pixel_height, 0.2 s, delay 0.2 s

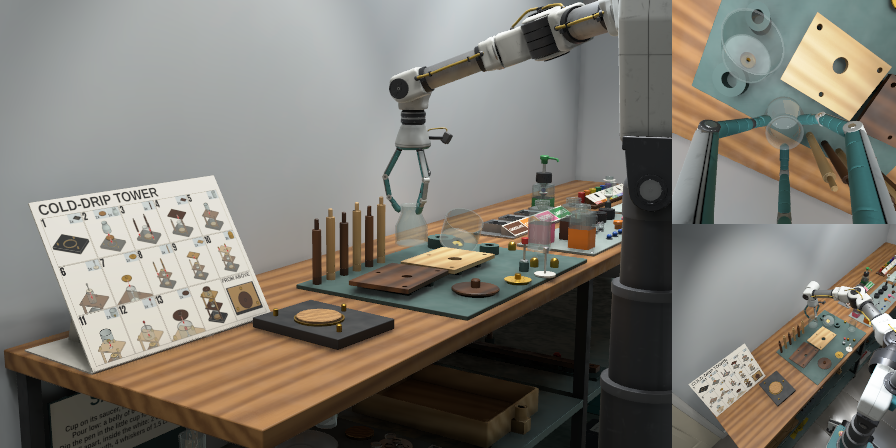R 183 387 2235, 0 100 0, -59 0 -81, 47, tips 0 -28 198, 25 15 199, -27 17 199. Base. Camera 518, 0 19 98, 100 0 0

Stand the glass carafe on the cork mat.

R413198159500500500485t500517496i475487492m525485492 B500500500
